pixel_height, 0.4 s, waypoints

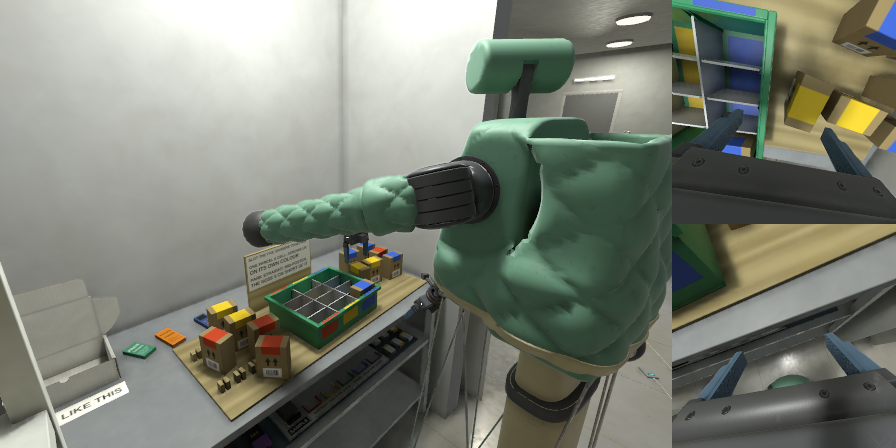R 318 731 1118, -33 82 47, 81 0 58, 110. L 85 578 1316, 1 100 -1, 72 0 69, 109. Base. Camera 769, 0 31 95, 100 1 0

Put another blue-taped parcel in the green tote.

R416310037 L350243186501509501500 B500500500
